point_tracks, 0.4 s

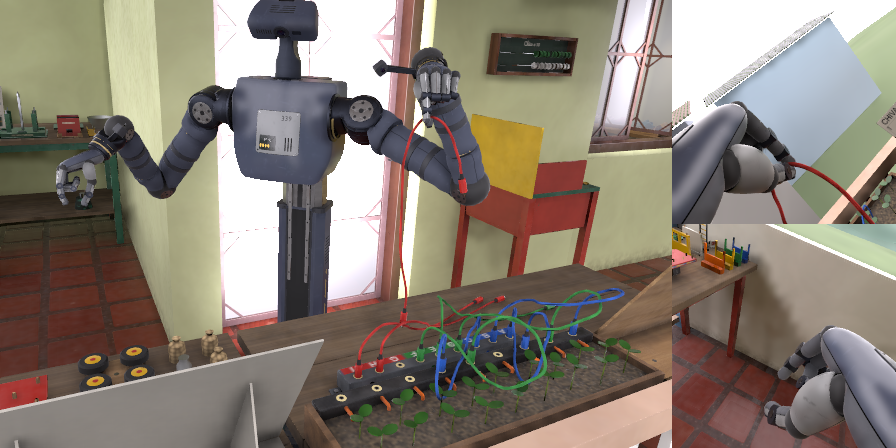R -645 -59 1320, 1 100 -7, -83 -3 -56, 15, tips 15 25 124, 15 68 126, 6 43 74, -10 40 66, -21 39 59. L 164 -190 957, -7 93 -35, 2 36 93, 0, tips 12 -42 125, 17 -51 125, 6 -45 63, -10 -42 56, -22 -42 51. Base. Camera 611, 4 -95 -32
0: (75.1, 151.0, 1.329)
1: (81.7, 199.4, 1.330)
2: (65.9, 198.6, 1.310)
3: (0.015, 0.025, 0.124)
4: (0.015, 0.068, 0.126)
5: (0.006, 0.043, 0.074)
6: (-0.010, 0.040, 0.066)
7: (-0.021, 0.039, 0.059)
10: (426.8, 61.7, 1.000)
11: (425.6, 120.1, 0.967)
12: (427.1, 114.0, 0.948)
13: (0.012, -0.042, 0.125)
14: (0.017, -0.051, 0.125)
15: (0.006, -0.045, 0.063)
16: (-0.010, -0.042, 0.056)
17: (-0.022, -0.042, 0.051)
base: (0.000, 0.000, 0.000)

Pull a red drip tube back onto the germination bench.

0: (75.1, 151.0, 1.329)
1: (81.6, 199.4, 1.330)
2: (66.0, 198.6, 1.310)
6: (-0.010, 0.041, 0.065)
10: (426.8, 61.6, 1.000)
11: (425.6, 120.0, 0.967)
12: (427.1, 114.0, 0.948)
13: (0.016, -0.056, 0.120)
14: (0.018, -0.042, 0.121)
15: (0.006, -0.044, 0.063)
17: (-0.021, -0.041, 0.052)
